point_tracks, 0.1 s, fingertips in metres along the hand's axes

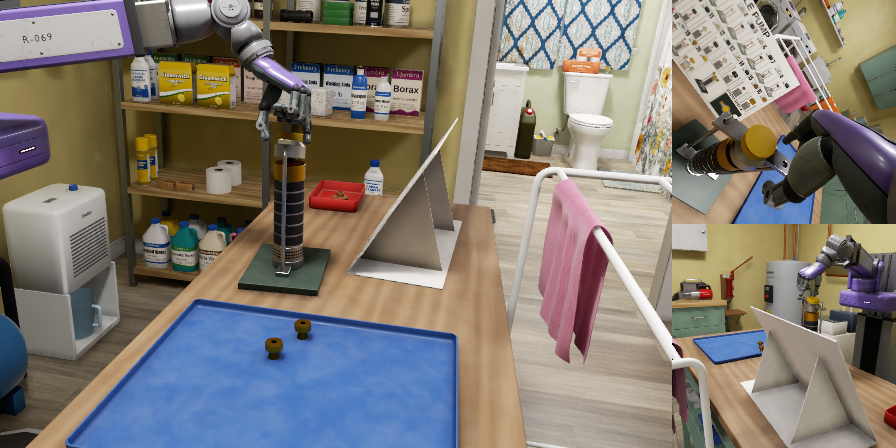R -88 -159 1065, -7 99 9, 99 8 -8, 36, tips 15 9 122, 16 84 123, 6 36 87, -9 32 78, -18 32 70. Base. Camera 503, 5 -94 -34
0: (290.7, 66.5, 1.055)
1: (270.9, 133.4, 1.067)
2: (301.5, 135.5, 1.063)
3 thumb: (0.015, 0.009, 0.122)
4 index: (0.016, 0.084, 0.123)
5 middle: (0.006, 0.036, 0.087)
6 ring: (-0.009, 0.032, 0.078)
7 little: (-0.018, 0.032, 0.070)
base: (0.000, 0.000, 0.000)

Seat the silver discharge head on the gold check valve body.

0: (290.5, 71.7, 1.055)
1: (273.4, 138.7, 1.068)
2: (298.6, 140.5, 1.064)
3 thumb: (0.015, 0.015, 0.122)
4 index: (0.015, 0.074, 0.123)
6 ring: (-0.009, 0.032, 0.079)
